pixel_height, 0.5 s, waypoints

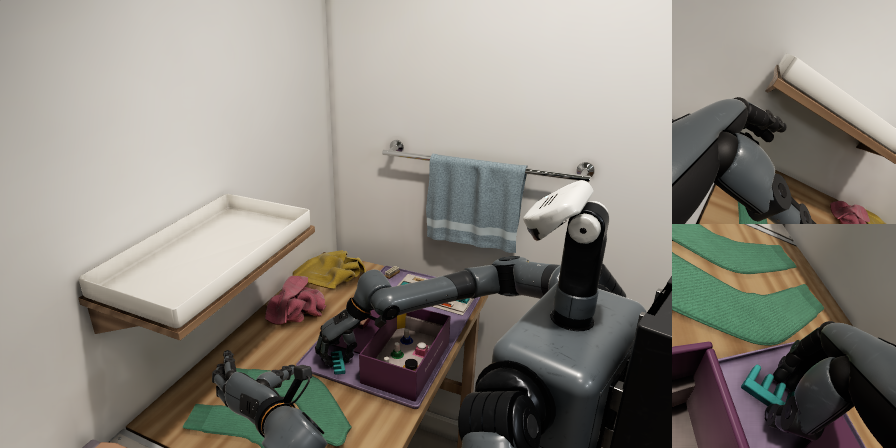R -35 950 1165, 0 100 0, -99 0 -14, 26, tips 17 25 123, 25 67 124, 6 68 124, -13 40 66. L -166 663 799, 9 28 95, 99 10 -12, 96, tips 17 13 122, 29 -106 123, 6 -107 125, -18 -107 121. Base. Camera 974, -2 43 90, 100 4 0

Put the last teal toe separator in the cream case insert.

R336349052500499500484t500505500i500498500m500498500r500501495 L258365311 B500500500
